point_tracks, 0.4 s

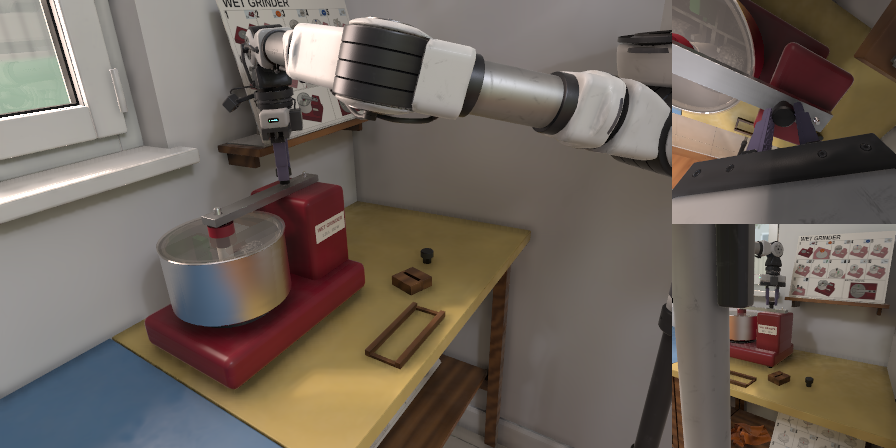R -99 -100 858, 8 92 39, -2 -39 92, 28. Base. Camera 498, -8 -92 -38
0: (274.7, 106.3, 0.812)
1: (282.2, 174.0, 0.836)
2: (284.4, 166.9, 0.881)
base: (0.000, 0.000, 0.000)

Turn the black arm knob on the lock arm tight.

0: (274.8, 106.3, 0.813)
1: (274.7, 172.6, 0.849)
2: (291.2, 168.0, 0.870)
